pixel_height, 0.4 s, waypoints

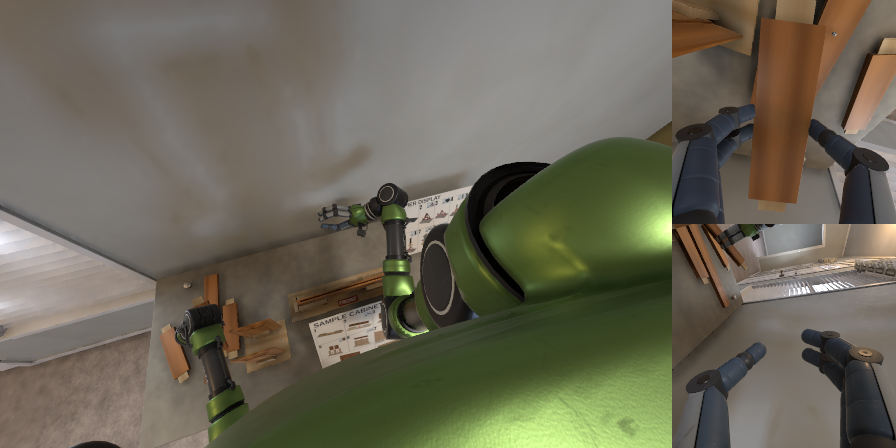R -39 656 409, -99 9 -12, -9 -100 4, 38, tips 0 -28 146, 12 27 146, -12 27 146. L -453 891 107, -12 98 18, -86 -1 -50, 50, tips 0 31 144, 12 -35 147, -12 -36 146. Base. Camera 1047, 0 85 52, 100 0 0

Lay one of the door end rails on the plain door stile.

R307240361551455476501t500500500i500500500m500500500 L226296206516559520485t500467487i500535489m500524494 B500500500
